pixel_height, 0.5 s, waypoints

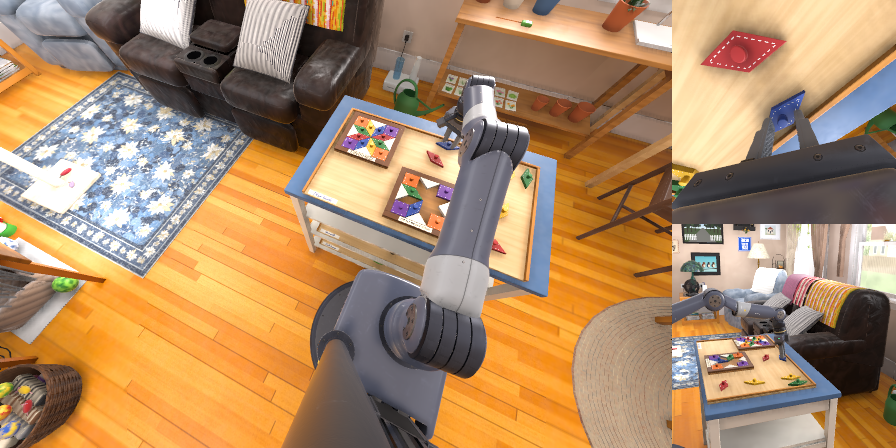R 438 660 637, 11 99 7, -58 1 81, 31. Base. Head 25 66. Camera 693, 0 91 41, 100 0 0

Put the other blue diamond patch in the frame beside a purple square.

R449141034500500500469 B500499500 E500499
